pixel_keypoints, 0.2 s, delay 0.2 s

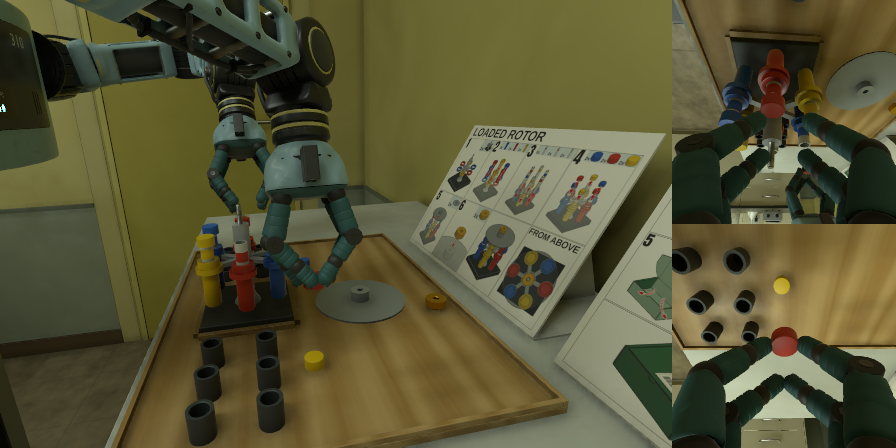R -22 51 393, 10 100 1, 97 -10 20, 19, tips 18 -17 131, 19 18 131, -19 7 128, -19 -7 128. L -140 -38 597, 16 97 -20, 96 -11 24, 29, tips 18 23 131, 19 -22 131, -19 -21 131, -19 21 130. Base. Camera 301, -3 -96 -28

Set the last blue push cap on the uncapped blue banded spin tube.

R410347644409497648429495639t500508497i500488496m500497499r500502499 L442388581462485625438489626t500500500i500500500m500499501r500501501
